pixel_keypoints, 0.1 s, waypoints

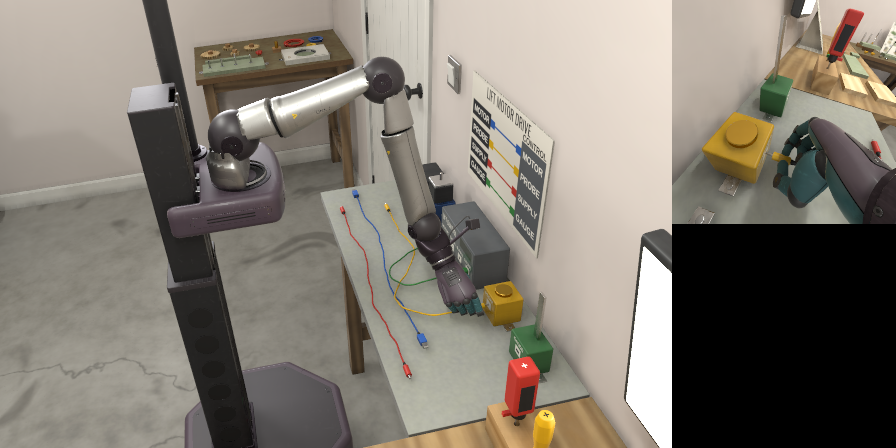R 333 204 1460, 47 69 55, 15 55 -82, 1, tips 18 35 106, 19 56 108, 6 45 62, -10 43 56, -22 42 51. Base. Camera 1044, -7 -82 -56

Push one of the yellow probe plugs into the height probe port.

R623578499640624498642629502t501509496i501491495m500499501r500500500l500500500 B500500500
